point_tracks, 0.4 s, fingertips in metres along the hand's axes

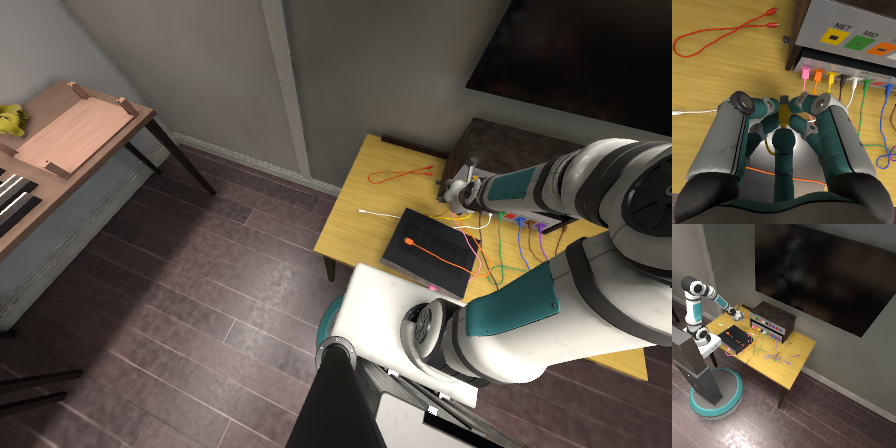R 397 -89 757, 21 -9 97, 47 88 -2, 22, tips 0 -22 146, 22 -7 147, 9 9 144, 12 -17 93, -11 -6 144. Base. Camera 1637, 0 -42 -91
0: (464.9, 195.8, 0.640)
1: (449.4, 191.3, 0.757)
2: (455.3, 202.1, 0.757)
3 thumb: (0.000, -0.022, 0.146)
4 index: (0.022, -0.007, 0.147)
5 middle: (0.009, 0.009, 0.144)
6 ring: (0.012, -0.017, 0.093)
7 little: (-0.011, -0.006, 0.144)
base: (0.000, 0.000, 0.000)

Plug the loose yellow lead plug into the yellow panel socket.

0: (477.8, 196.7, 0.649)
1: (465.2, 190.9, 0.761)
2: (468.2, 198.1, 0.762)
5 middle: (-0.002, -0.002, 0.135)
6 ring: (0.012, -0.017, 0.094)
7 little: (0.002, 0.002, 0.135)
